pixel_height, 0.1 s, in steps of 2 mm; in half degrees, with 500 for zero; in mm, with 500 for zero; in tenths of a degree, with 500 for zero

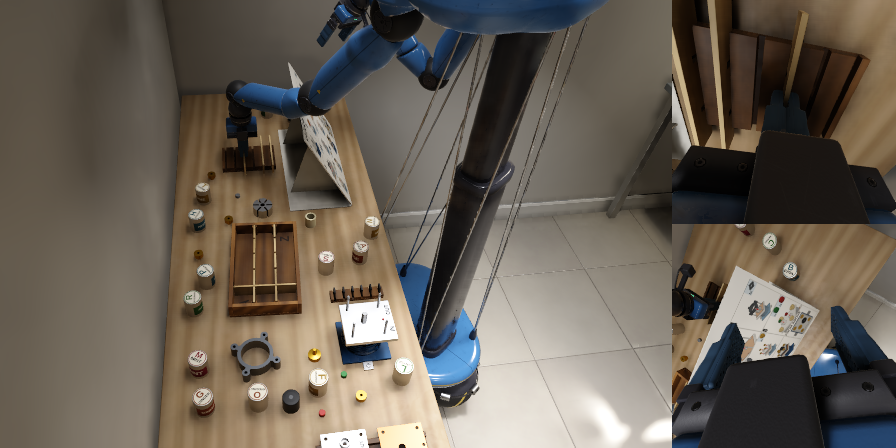R 30 818 1636, -46 87 20, 65 17 74, 94. L -248 1139 1458, 0 100 0, -99 0 -15, 4. Base. Camera 2017, 3 71 71, 100 -5 0

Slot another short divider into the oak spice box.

R332037599 L243148444500500500496 B500500500
